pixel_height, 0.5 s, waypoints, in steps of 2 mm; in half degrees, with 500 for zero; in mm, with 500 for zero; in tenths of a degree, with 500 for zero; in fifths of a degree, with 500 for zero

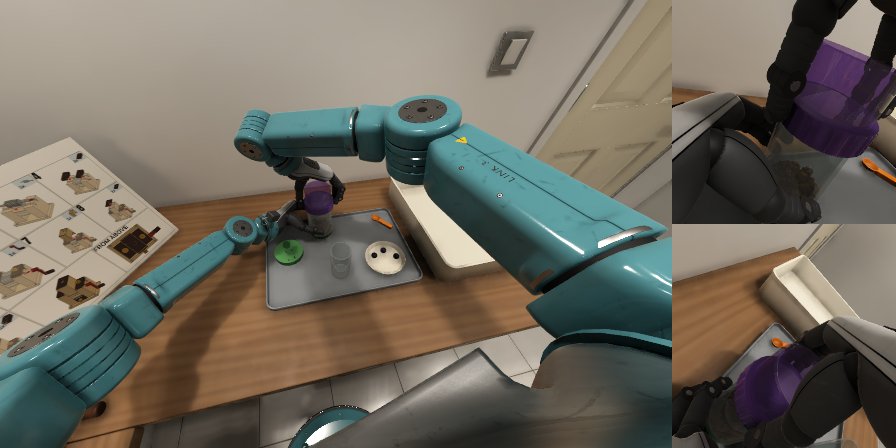R -44 391 444, 1 100 0, 96 -1 29, 71, tips 16 2 125, 21 88 125, 4 88 125. L -50 465 443, 87 48 10, 13 -2 -99, 63, tips 15 -6 124, 24 -83 126, 5 -84 126. Base. Head -24 47. Camera 1333, 0 73 68, 100 0 0

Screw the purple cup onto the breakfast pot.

R318199471500501500516t501494500i500510500m501510500 L317219434500499500521t501509499i498487499m499488499 B500500500
